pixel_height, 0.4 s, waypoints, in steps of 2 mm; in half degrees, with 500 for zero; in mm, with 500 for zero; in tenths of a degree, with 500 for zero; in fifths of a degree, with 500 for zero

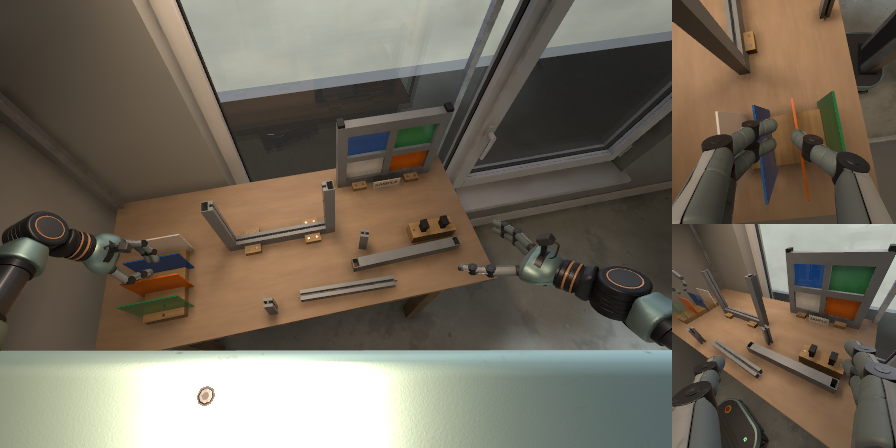R 332 623 287, -65 48 59, 70 7 71, 126, tips 0 -75 146, 12 74 147, -12 74 147. L -473 721 280, 35 93 10, 0 11 -99, 14, tips 0 16 145, 12 -15 147, -12 -16 147. Base. Head 0 61. Camera 1684, 0 87 48, 100 0 0

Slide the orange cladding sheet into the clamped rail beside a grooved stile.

R482246531 L132274482490478476501t500500500i500500500m500500500
